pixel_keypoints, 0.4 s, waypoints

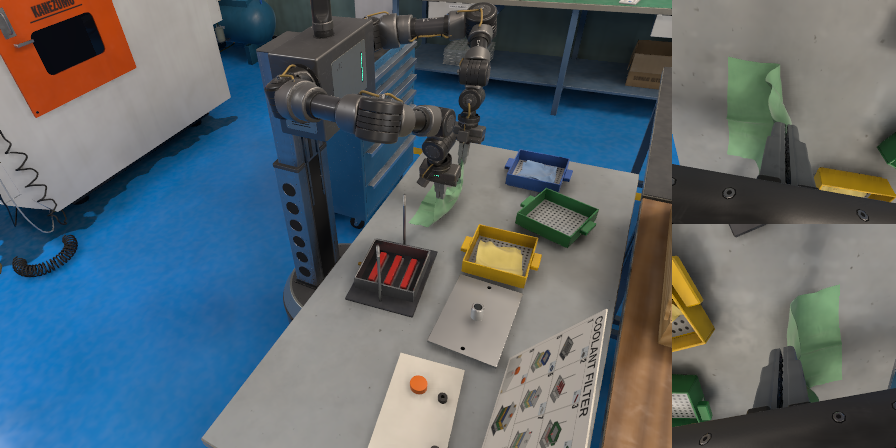R 323 -92 1465, 19 62 76, -87 -25 43, 2. L 424 -215 1598, -2 87 50, 86 26 -43, 2. Base. Camera 1041, -9 -76 -64

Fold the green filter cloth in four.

R610422498612463500609462497 L638360498633411500630410497 B500500500
